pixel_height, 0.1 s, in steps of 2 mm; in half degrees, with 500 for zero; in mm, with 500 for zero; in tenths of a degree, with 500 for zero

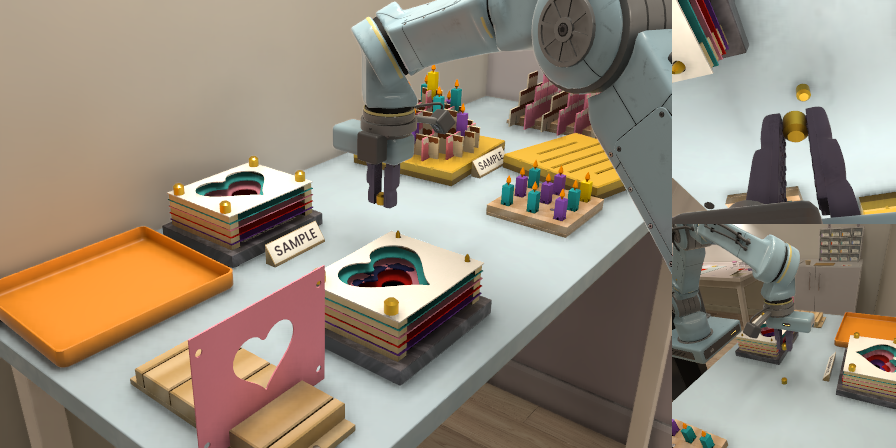R 60 368 869, -1 100 0, -75 -1 66, 14. Base. Camera 1264, -1 42 91, 100 2 0

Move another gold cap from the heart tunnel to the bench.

R384228423500500499486 B500500500
